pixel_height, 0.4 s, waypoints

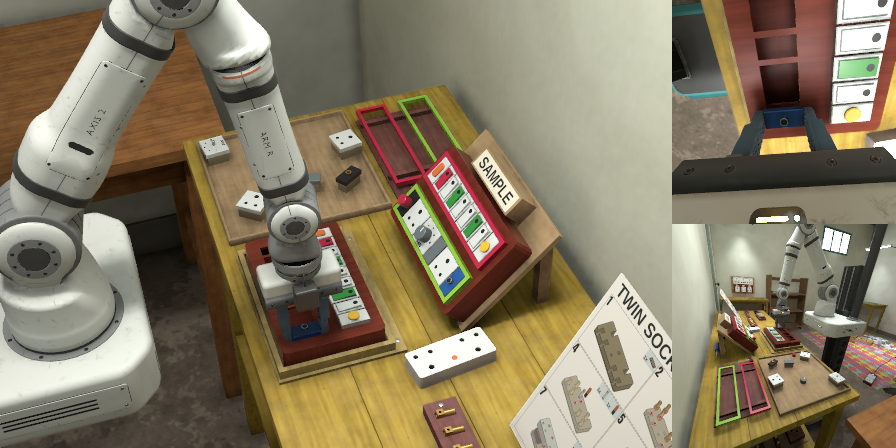R -112 1168 1130, 0 100 0, 96 0 28, 44. Base. Camera 1225, -4 65 76, 100 6 0

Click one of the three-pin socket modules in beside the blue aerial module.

R303323065500500500513 B500500500
